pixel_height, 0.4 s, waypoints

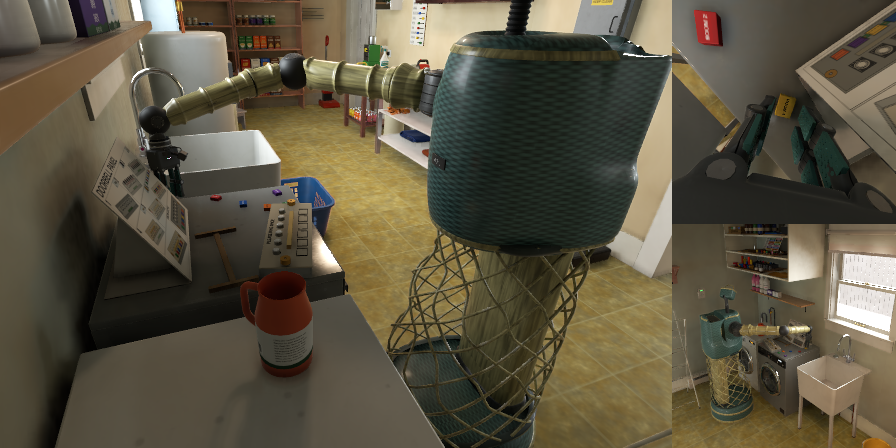R -532 523 1178, 6 100 -8, -51 -4 -86, 33. Base. Camera 573, 0 47 88, 100 -1 0

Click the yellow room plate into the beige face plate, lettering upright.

R171194043500501500497 B500500500
